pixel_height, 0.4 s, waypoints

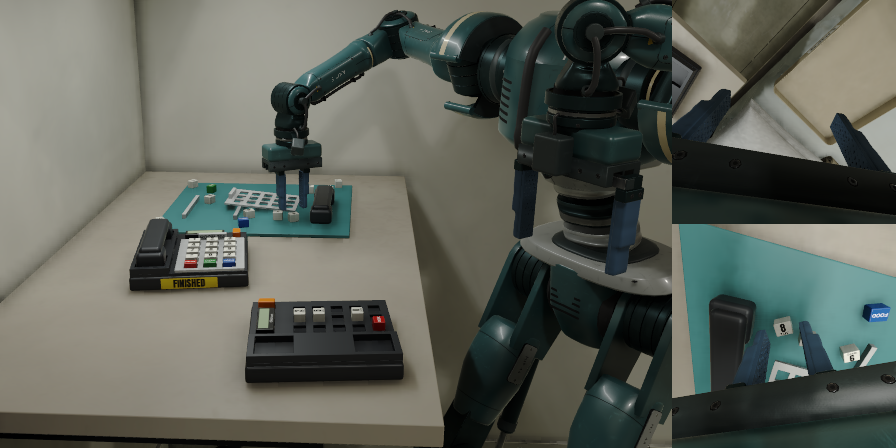R -83 450 1485, 1 100 -1, -91 1 -41, 34. L 234 259 726, 0 100 0, 53 0 -85, 110. Base. Camera 497, 0 32 95, 100 -1 0

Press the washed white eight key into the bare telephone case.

R292211028500496500500 L566242238
